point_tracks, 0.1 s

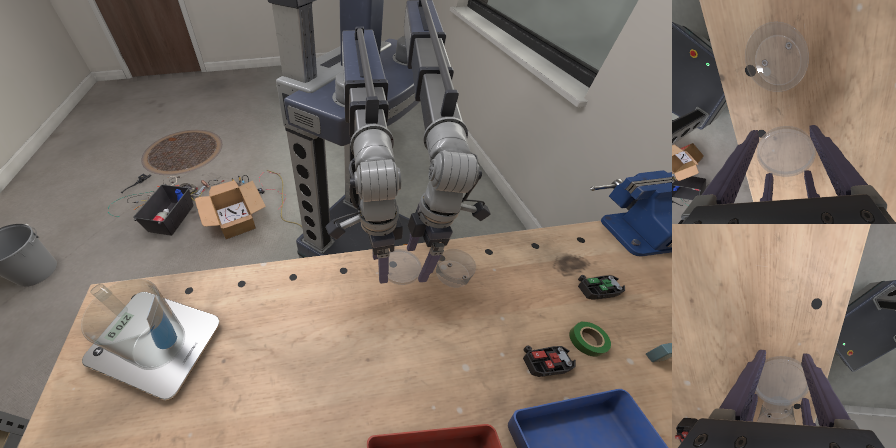R 94 89 684, 12 66 74, -14 -73 67, 50. L 175 79 689, -6 68 73, 14 73 -67, 71. Camera 1519, -3 -68 -74
0: (377.9, 228.4, 0.595)
1: (383.0, 279.0, 0.660)
2: (375.3, 252.0, 0.707)
10: (431.9, 221.6, 0.602)
11: (423.3, 277.8, 0.659)
12: (410.2, 243.5, 0.720)

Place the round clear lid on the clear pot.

0: (390.2, 226.8, 0.596)
1: (394.2, 277.5, 0.661)
2: (386.0, 250.8, 0.708)
10: (441.9, 219.8, 0.604)
11: (432.3, 275.5, 0.662)
12: (419.1, 242.3, 0.722)
